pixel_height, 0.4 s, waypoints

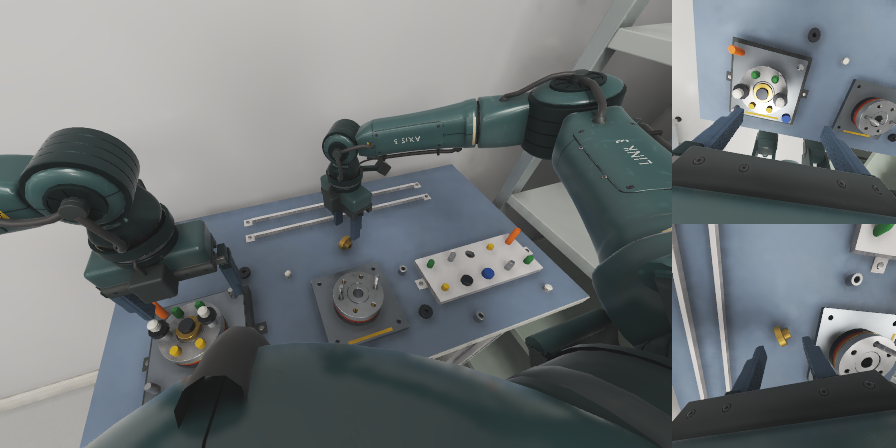R 24 451 400, 6 100 -5, 60 -7 -80, 51. L -198 341 171, 0 100 0, 95 0 31, 107. Base. Camera 531, 0 74 67, 100 0 0

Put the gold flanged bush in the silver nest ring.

R345225080493552480500 L192296190 B500500500
